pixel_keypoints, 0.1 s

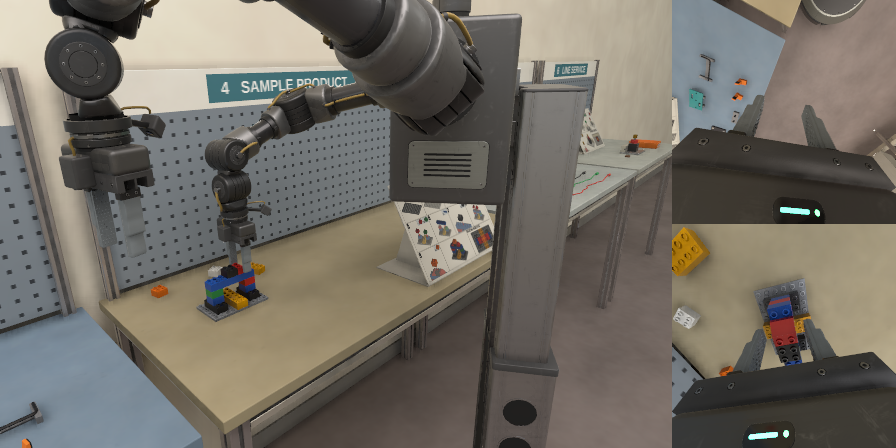R -251 104 1173, 3 94 33, 70 21 -68, 54. L -269 21 563, 2 95 33, 83 17 -54, 54. Base. Camera 575, -3 -95 -32

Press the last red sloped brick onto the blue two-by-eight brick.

R399490498396549498412561498 L268381500 B500500500
